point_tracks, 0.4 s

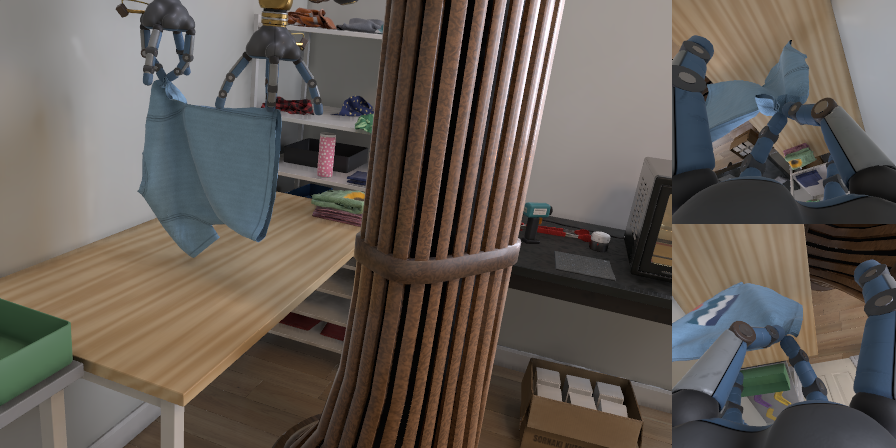R -155 -277 1376, -9 94 32, 16 33 -93, 0, tips 0 -12 178, 115 0 177, 1 6 174, -116 0 177. L -417 -368 1449, -9 94 32, -99 -13 9, 0, tips 0 11 177, 116 0 177, 0 -7 174, -128 0 172. Base. Camera 1427, 9 -94 -32
0: (271.9, 52.3, 1.338)
1: (268.9, 104.5, 1.386)
2: (269.4, 105.7, 1.367)
3: (0.000, -0.012, 0.178)
4: (0.115, 0.000, 0.177)
5: (0.001, 0.006, 0.174)
6: (-0.116, 0.000, 0.177)
10: (166.7, 23.5, 1.410)
11: (162.8, 74.1, 1.450)
12: (170.6, 74.9, 1.448)
13: (0.000, 0.011, 0.177)
14: (0.116, 0.000, 0.177)
15: (0.000, -0.007, 0.174)
16: (-0.128, 0.000, 0.172)
base: (0.000, 0.000, 0.000)

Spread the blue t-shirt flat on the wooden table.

0: (269.1, 48.2, 1.317)
1: (266.0, 101.4, 1.364)
2: (266.4, 102.6, 1.345)
3: (0.000, 0.008, 0.164)
5: (0.000, -0.018, 0.157)
6: (-0.115, 0.000, 0.177)
10: (162.1, 21.3, 1.393)
11: (158.3, 72.6, 1.431)
12: (166.2, 73.4, 1.430)
13: (0.000, -0.008, 0.164)
15: (0.000, 0.017, 0.157)
16: (-0.129, 0.000, 0.171)
